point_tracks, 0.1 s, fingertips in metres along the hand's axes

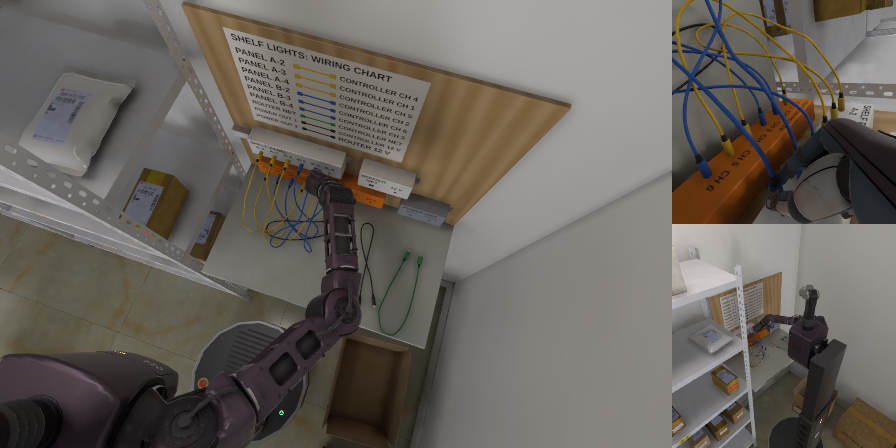R -29 -114 1002, 34 -27 90, -93 -22 29, 0, tips 11 32 105, 13 52 106, 6 37 56, -8 35 50, -18 34 45. Base. Camera 1977, 1 -33 -94
0: (307.1, 190.9, 0.894)
1: (327.8, 183.4, 0.999)
2: (321.3, 182.0, 1.004)
3 thumb: (0.011, 0.032, 0.105)
4 index: (0.013, 0.052, 0.106)
5 middle: (0.006, 0.037, 0.056)
6 ring: (-0.008, 0.035, 0.050)
7 little: (-0.018, 0.034, 0.045)
base: (0.000, 0.000, 0.000)

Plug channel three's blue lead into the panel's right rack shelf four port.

0: (307.4, 190.0, 0.894)
1: (328.1, 182.5, 0.999)
2: (321.4, 181.2, 1.005)
3 thumb: (0.012, 0.041, 0.102)
4 index: (0.014, 0.044, 0.104)
5 middle: (0.006, 0.037, 0.055)
7 little: (-0.017, 0.034, 0.045)
